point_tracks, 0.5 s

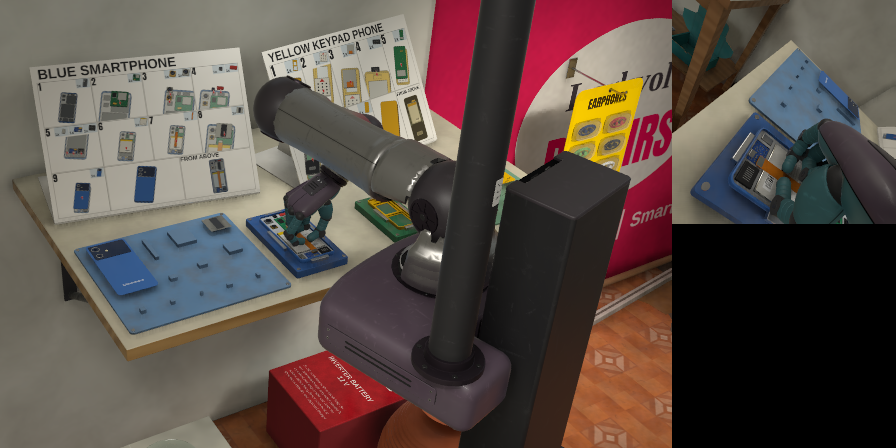R -60 38 1878, -14 84 52, -81 21 -55, 0, tips 17 37 105, 18 58 107, 7 45 64, -10 42 57, -22 41 52. Base. Camera 1042, 7 -85 -53
0: (311.6, 189.0, 1.815)
1: (308.0, 242.1, 1.883)
2: (299.3, 244.4, 1.872)
3: (0.017, 0.037, 0.105)
4: (0.018, 0.058, 0.107)
5: (0.007, 0.045, 0.064)
6: (-0.010, 0.042, 0.057)
7: (-0.022, 0.041, 0.052)
base: (0.000, 0.000, 0.000)

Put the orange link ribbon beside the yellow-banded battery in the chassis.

0: (311.6, 189.2, 1.815)
1: (311.7, 241.3, 1.888)
2: (295.6, 245.6, 1.868)
3: (0.017, 0.023, 0.106)
4: (0.017, 0.071, 0.107)
5: (0.007, 0.044, 0.068)
6: (-0.010, 0.041, 0.060)
7: (-0.022, 0.041, 0.054)
